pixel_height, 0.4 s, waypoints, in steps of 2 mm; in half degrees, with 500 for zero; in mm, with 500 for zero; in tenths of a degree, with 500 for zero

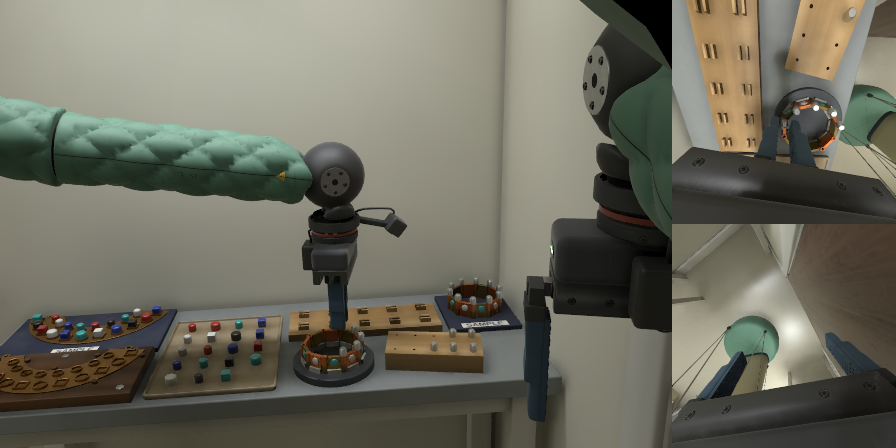R 180 238 332, 0 100 0, 97 0 -26, 110. L -17 381 777, 0 100 0, -15 0 -99, 15. Base. Camera 1256, -2 30 95, 100 6 0

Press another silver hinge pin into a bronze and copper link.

R636407509500500500500 L420320443 B500500500
